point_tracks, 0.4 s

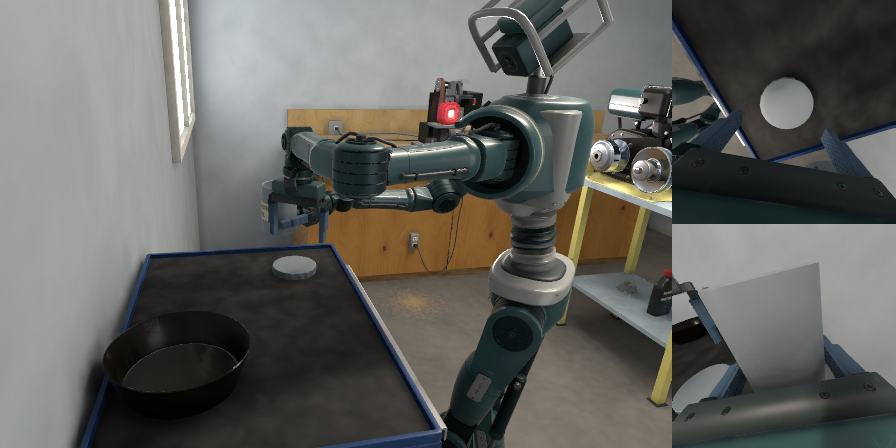R -155 -15 1244, -84 27 -47, -54 -31 78, 89. L -87 20 1095, -4 94 34, -93 -16 32, 110. Camera 483, 3 -94 -34
0: (315.1, 205.2, 1.300)
1: (284.7, 223.7, 1.201)
2: (266.1, 210.9, 1.287)
10: (297.5, 180.5, 1.054)
11: (271.2, 227.2, 1.116)
12: (323.2, 236.5, 1.074)

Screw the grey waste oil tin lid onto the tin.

0: (315.1, 205.0, 1.300)
1: (283.4, 222.4, 1.207)
2: (267.4, 211.5, 1.280)
10: (297.0, 185.2, 1.056)
11: (270.8, 231.6, 1.117)
12: (322.7, 241.0, 1.075)
